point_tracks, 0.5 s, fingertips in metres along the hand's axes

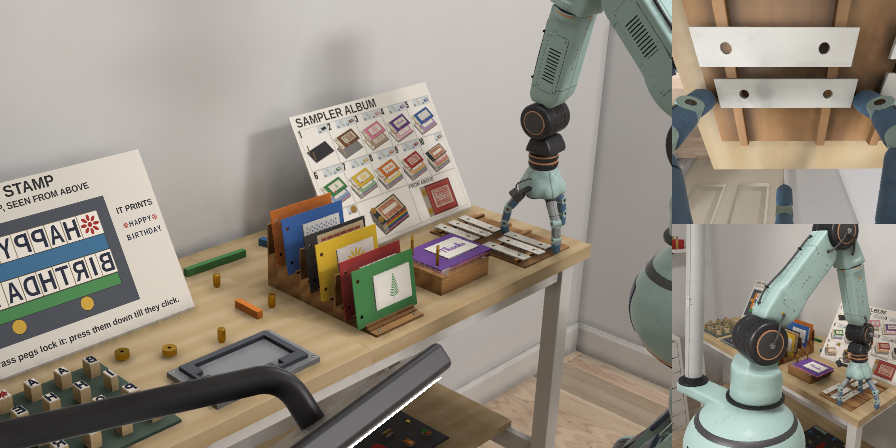R 427 16 2088, 5 90 44, -24 -41 88, 130, tips 0 -73 147, 62 38 147, -63 37 147. Base. Camera 821, 1 -93 -38
0: (541.7, 177.8, 2.036)
1: (555.0, 246.2, 2.022)
2: (525.1, 215.9, 2.154)
3 thumb: (0.000, -0.073, 0.147)
4 index: (0.062, 0.038, 0.147)
5 middle: (-0.063, 0.037, 0.147)
base: (0.000, 0.000, 0.000)

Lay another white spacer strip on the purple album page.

0: (539.6, 179.0, 2.032)
1: (551.5, 245.8, 2.025)
2: (524.7, 218.7, 2.144)
3 thumb: (0.000, -0.067, 0.147)
4 index: (0.056, 0.033, 0.148)
5 middle: (-0.055, 0.032, 0.147)
